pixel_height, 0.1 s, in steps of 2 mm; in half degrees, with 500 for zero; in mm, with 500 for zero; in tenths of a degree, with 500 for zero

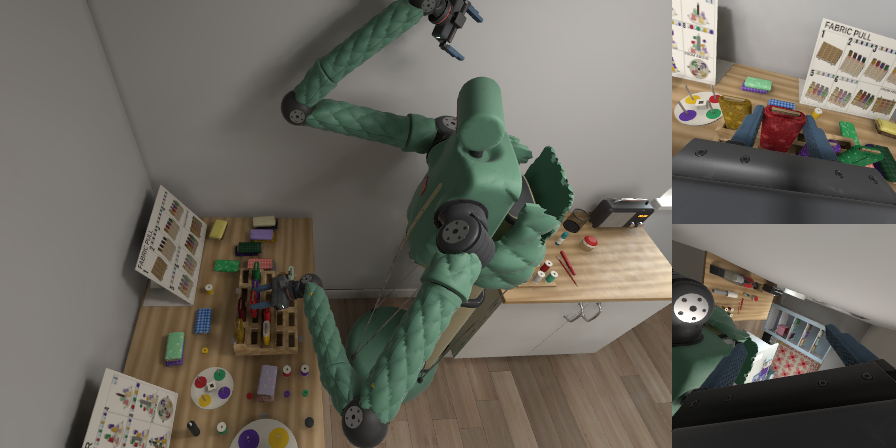R 461 497 1208, 84 52 16, 34 -74 58, 110. L -158 1259 703, -92 37 -7, -8 0 100, 55. Base. Camera 1462, 8 76 65, 99 -10 0

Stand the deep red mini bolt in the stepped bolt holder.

R468037483 L255302085500500500490 B500500500
